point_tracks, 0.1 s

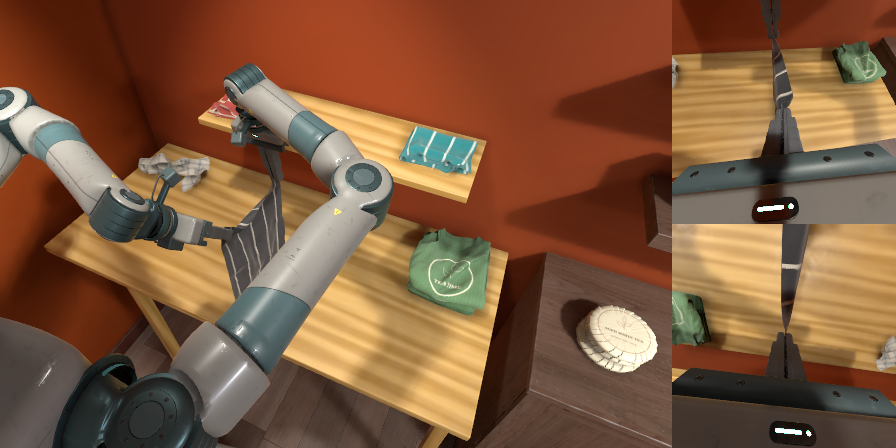R -147 -119 1023, 12 59 80, -89 -29 35, 2. L -242 21 893, 40 14 91, 88 22 -42, 2. Base. Camera 983, 2 -67 -74
0: (263.4, 138.3, 0.928)
1: (279.4, 176.1, 1.019)
2: (271.9, 173.9, 1.027)
10: (182.8, 225.7, 0.785)
11: (227.4, 234.1, 0.889)
12: (219.7, 231.8, 0.898)
base: (0.000, 0.000, 0.000)

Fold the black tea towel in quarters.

0: (248.7, 143.0, 0.957)
1: (267.1, 179.0, 1.048)
2: (260.5, 177.3, 1.055)
10: (171.9, 229.8, 0.812)
11: (216.1, 235.6, 0.917)
12: (209.1, 234.5, 0.925)
